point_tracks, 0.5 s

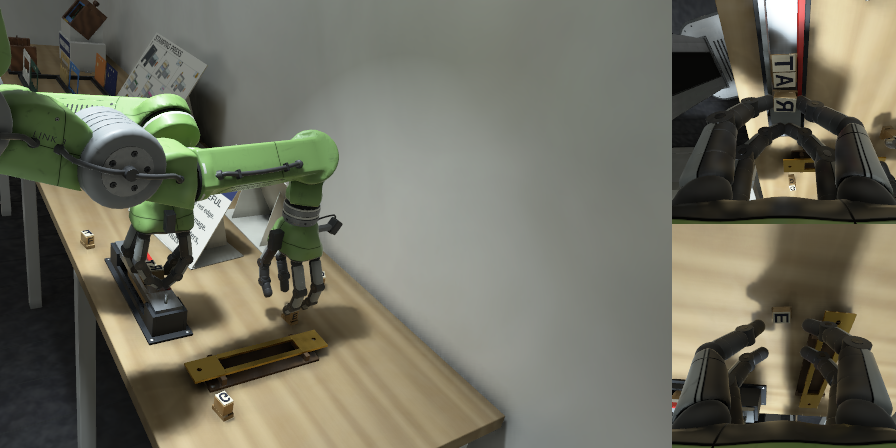R -85 123 971, -18 89 43, 65 43 -63, 41, tips 18 -28 147, 18 28 147, -18 28 147, -18 -28 147. L -289 83 920, -18 89 43, 85 -8 52, 19, tips 18 18 146, 18 -17 146, -18 -4 146, -18 7 146. Base. Camera 600, 18 -89 -43
0: (296.2, 233.4, 0.919)
1: (275.3, 285.9, 0.990)
2: (296.2, 304.0, 0.952)
3: (0.018, -0.028, 0.147)
4: (0.018, 0.028, 0.147)
5: (-0.018, 0.028, 0.147)
6: (-0.018, -0.028, 0.147)
10: (161.3, 208.1, 0.869)
11: (169.4, 272.8, 0.930)
12: (145.1, 275.7, 0.910)
13: (0.018, 0.018, 0.146)
14: (0.018, -0.017, 0.146)
15: (-0.018, -0.004, 0.146)
16: (-0.018, 0.007, 0.146)
base: (0.000, 0.000, 0.000)

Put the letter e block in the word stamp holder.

0: (293.6, 243.2, 0.928)
1: (275.8, 296.5, 0.995)
2: (291.7, 310.9, 0.964)
3: (0.018, -0.023, 0.146)
4: (0.018, 0.022, 0.146)
5: (-0.018, 0.022, 0.145)
6: (-0.018, -0.023, 0.145)
10: (160.9, 209.0, 0.875)
11: (164.2, 273.6, 0.933)
12: (149.5, 275.9, 0.919)
13: (0.018, 0.009, 0.143)
14: (0.018, -0.004, 0.141)
15: (-0.018, 0.010, 0.139)
16: (-0.018, -0.007, 0.140)
